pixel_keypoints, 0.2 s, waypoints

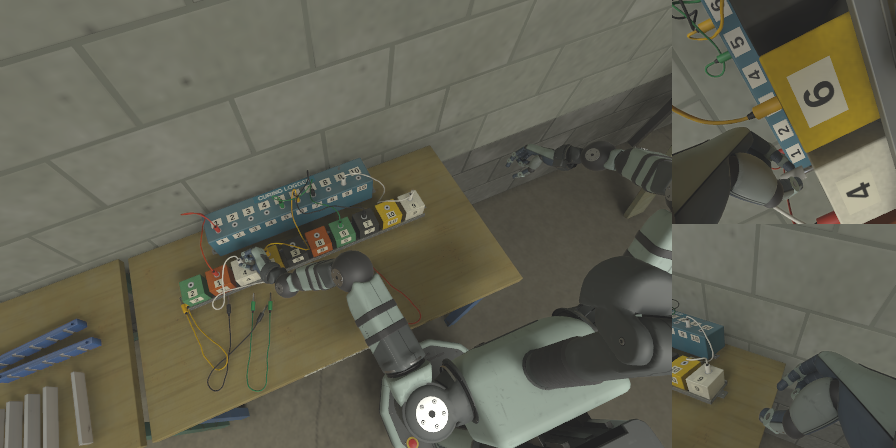R 498 -153 993, -51 52 69, -24 -85 47, 15, tips 13 20 104, 12 59 106, 6 36 62, -8 34 55. L -293 117 1105, -89 19 41, 6 95 -30, 2, tips 11 -29 104, 13 -49 105, 6 -38 53, -8 -36 47. Base. Camera 1915, -6 -46 -89

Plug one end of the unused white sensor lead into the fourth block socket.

R714374500676423502672412498t500499500i500500500m500500500r500500500 L437545500406557501406552499t501500500i500501500m500500500r500500500 B500500500
